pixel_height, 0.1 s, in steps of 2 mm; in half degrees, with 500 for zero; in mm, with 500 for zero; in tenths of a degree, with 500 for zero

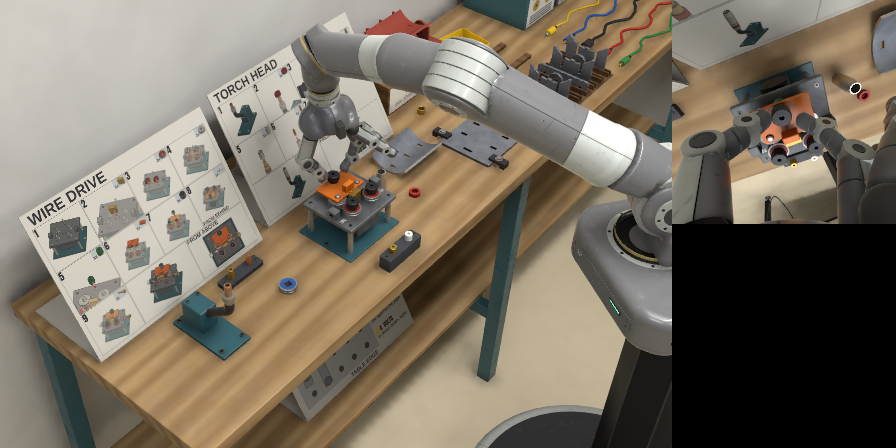R -1 1225 1504, 10 99 5, 88 -11 46, 28, tips 0 -27 176, 30 115 165, 0 24 178, -30 118 163. Base. Camera 2221, 0 68 74, 100 0 0

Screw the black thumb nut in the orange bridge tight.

R333167498500448501501t500500500i500509493m500500500r500505495 B500500500
